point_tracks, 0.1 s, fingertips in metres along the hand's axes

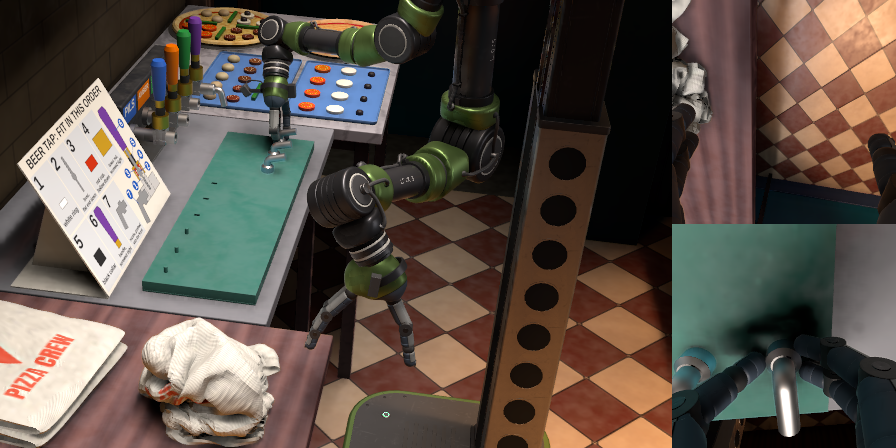R -132 -202 2303, 4 87 49, 14 -49 86, 23, tips 0 -23 145, 12 16 146, -12 18 147. L 37 183 1465, -18 92 35, 98 20 -4, 126, tips 0 75 145, 12 -74 147, -12 -74 147. Base. Camera 994, 6 -87 -50
0: (274.8, 88.3, 2.244)
1: (276.6, 140.2, 2.285)
2: (280.1, 132.7, 2.321)
3 thumb: (0.000, -0.023, 0.145)
4 index: (0.012, 0.016, 0.146)
5 middle: (-0.012, 0.018, 0.147)
10: (375.6, 272.9, 1.423)
11: (408.4, 355.9, 1.462)
12: (312.1, 335.7, 1.467)
13 thumb: (0.000, 0.075, 0.145)
14 index: (0.012, -0.074, 0.147)
15 middle: (-0.012, -0.074, 0.147)
base: (0.000, 0.000, 0.000)

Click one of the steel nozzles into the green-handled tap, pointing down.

0: (274.8, 88.7, 2.245)
1: (277.5, 138.9, 2.294)
2: (279.3, 134.9, 2.313)
3 thumb: (0.000, 0.005, 0.132)
4 index: (0.012, -0.004, 0.137)
5 middle: (-0.012, -0.004, 0.137)
10: (375.4, 272.9, 1.423)
11: (408.3, 355.8, 1.462)
12: (312.0, 335.8, 1.467)
